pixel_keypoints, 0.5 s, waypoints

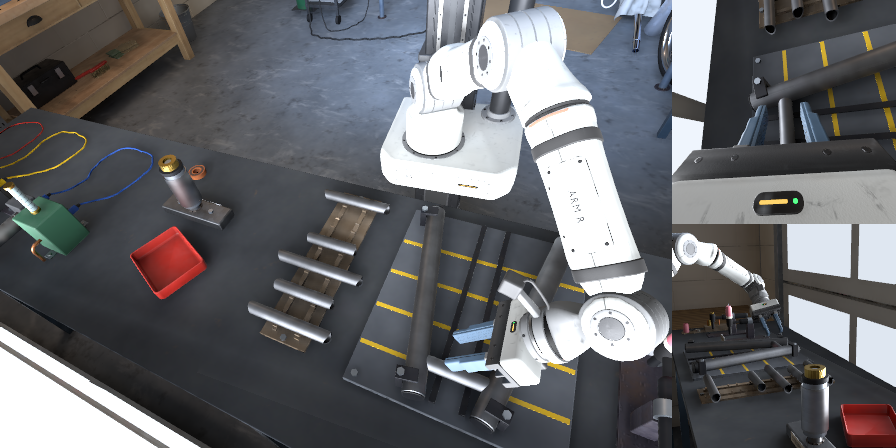R 188 192 594, -58 37 72, 44 -60 66, 41. Camera 696, -13 -63 -76

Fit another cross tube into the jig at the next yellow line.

R587603621520636603535594595
